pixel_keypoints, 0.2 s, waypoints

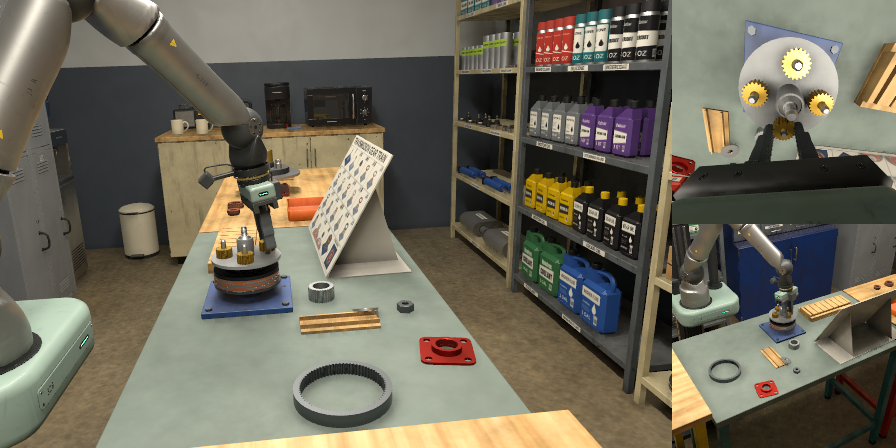R -135 32 1065, 17 93 31, -38 -23 90, 29. Base. Camera 1247, -3 -96 -26

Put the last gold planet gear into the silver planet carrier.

R418443502432530515430527490 B500500500
